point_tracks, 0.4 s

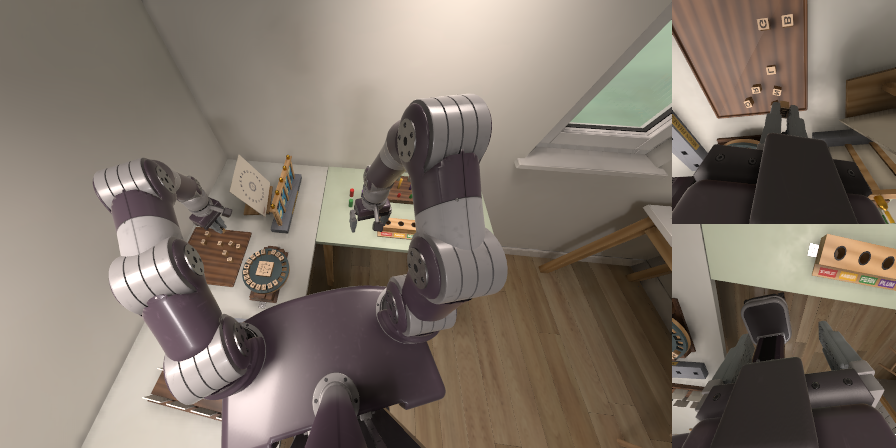R 106 1 746, 0 52 86, 97 -20 12, 94. L -433 13 837, -1 51 86, 40 -79 47, 12. Base. Camera 1649, 0 -51 -86
0: (372.0, 201.6, 0.644)
1: (350.4, 226.6, 0.740)
2: (383.2, 219.8, 0.753)
10: (203.1, 208.4, 0.734)
11: (221.8, 223.2, 0.844)
12: (216.2, 230.1, 0.829)
base: (0.000, 0.000, 0.000)

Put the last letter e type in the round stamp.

0: (372.0, 201.7, 0.643)
1: (350.4, 226.6, 0.739)
2: (383.1, 219.8, 0.753)
10: (226.7, 216.5, 0.707)
11: (243.1, 233.2, 0.812)
12: (237.8, 235.8, 0.807)
